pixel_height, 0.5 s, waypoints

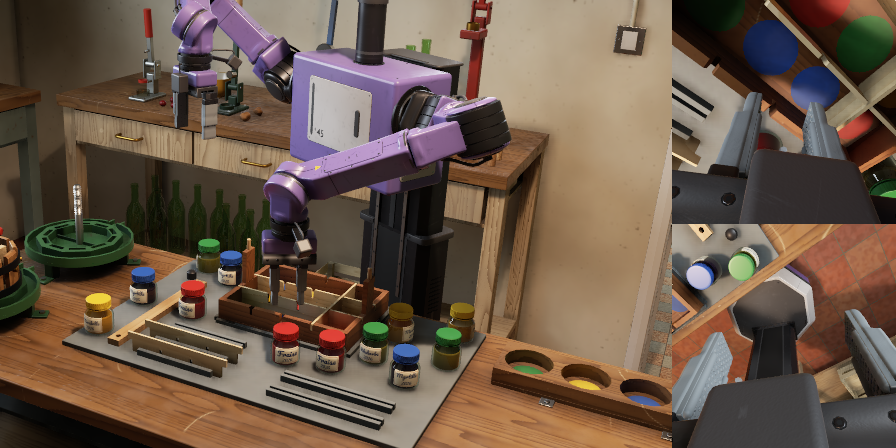R -266 484 1751, 0 100 0, -66 0 75, 94. L -49 702 1427, 1 100 1, 99 -1 13, 36. Base. Camera 789, 2 36 93, 100 -6 0

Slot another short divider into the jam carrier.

R194126305500500500500 L225304090499424501500 B500500500
